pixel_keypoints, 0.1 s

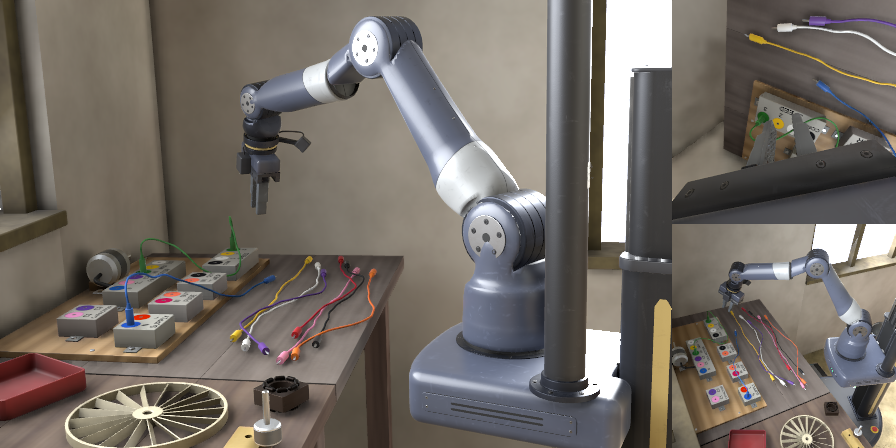R -157 -39 1731, -8 89 45, 38 44 -81, 24. Base. Camera 458, -4 -98 -20

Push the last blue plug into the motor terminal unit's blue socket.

R416394484417468488425482489 B500500500
